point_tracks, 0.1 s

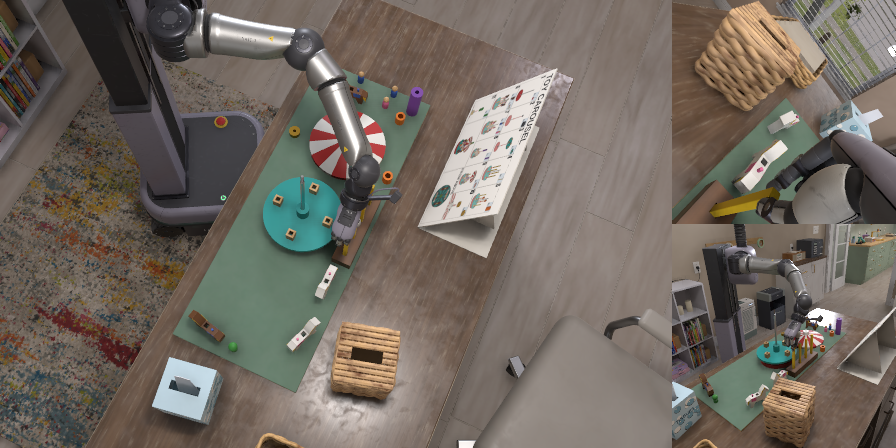R 26 36 1620, -4 36 93, -42 84 -34, 1, tips 12 27 104, 14 45 106, 6 37 59, -8 34 53. Base. Camera 1671, 4 -35 -93
0: (348.9, 219.7, 1.508)
1: (347.8, 234.4, 1.623)
2: (344.1, 242.0, 1.616)
3: (0.012, 0.027, 0.104)
4: (0.014, 0.045, 0.106)
5: (0.006, 0.037, 0.059)
6: (-0.008, 0.034, 0.053)
base: (0.000, 0.000, 0.000)

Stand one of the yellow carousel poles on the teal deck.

0: (349.0, 218.2, 1.500)
1: (347.8, 233.3, 1.616)
2: (344.3, 240.6, 1.609)
3: (0.014, 0.037, 0.102)
4: (0.015, 0.035, 0.102)
5: (0.006, 0.037, 0.057)
6: (-0.008, 0.034, 0.051)
